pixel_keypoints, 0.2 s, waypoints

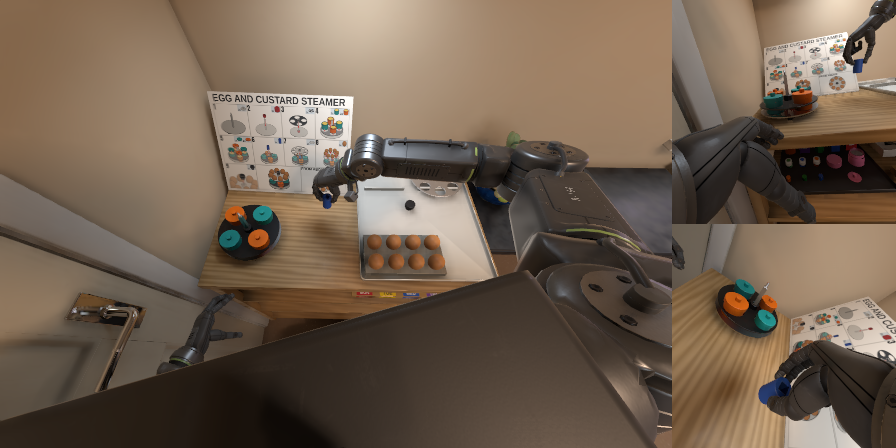R -25 -73 630, 1 50 87, -92 -33 20, 20, tips 13 22 105, 20 55 105, 5 56 105, -8 35 48, -18 34 43. L -265 238 582, 48 4 88, 33 92 -22, 81, tips 13 10 103, 18 -89 104, 3 -90 105, -11 -90 102, -24 -88 86. Base. Head -15 60. Camera 631, 0 -50 -87

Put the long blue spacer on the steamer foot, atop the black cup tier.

R460413457472462468463459461t501510498i500495499m500495498r500500500l500500500 L349662500403664500394606500 B500500500
